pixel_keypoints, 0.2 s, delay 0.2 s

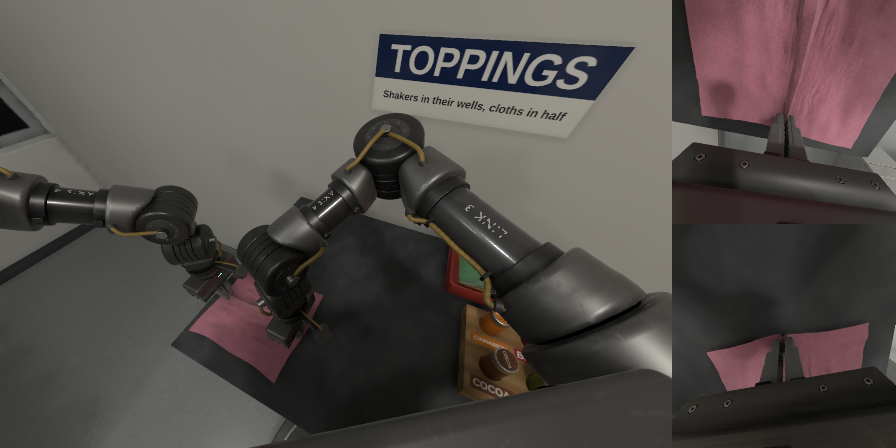R -90 252 530, 0 70 72, -41 65 -63, 5. L -289 185 595, 0 69 72, -41 66 -63, 3. Base. Head -9 46. Camera 569, 0 -70 -72

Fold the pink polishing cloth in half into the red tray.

R454623495463650492459660500 L372563497389604501392598493 B500500500
